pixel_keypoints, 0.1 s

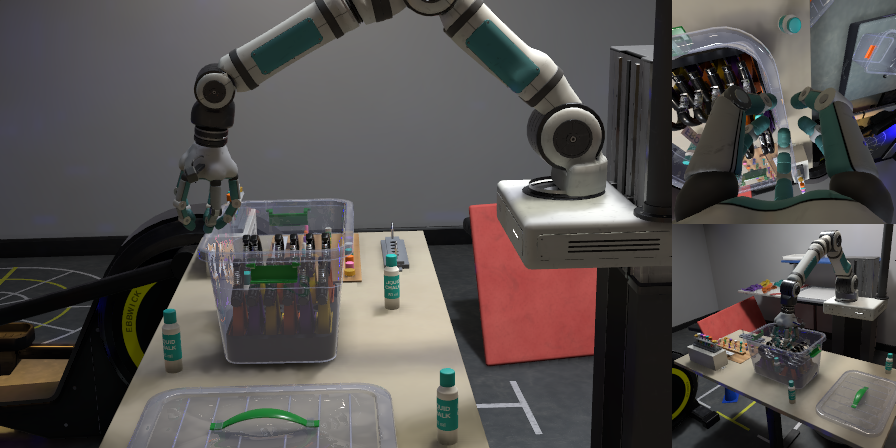R -243 -7 1815, -13 92 36, -42 -38 82, 38, tips 0 -27 147, 26 -8 147, 15 22 147, -16 22 146, -26 -9 147. Base. Camera 718, -3 -97 -26

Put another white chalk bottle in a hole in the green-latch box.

R356406482365507488346491482t500500500i500500500m500500500r500500500l500500500 B500500500
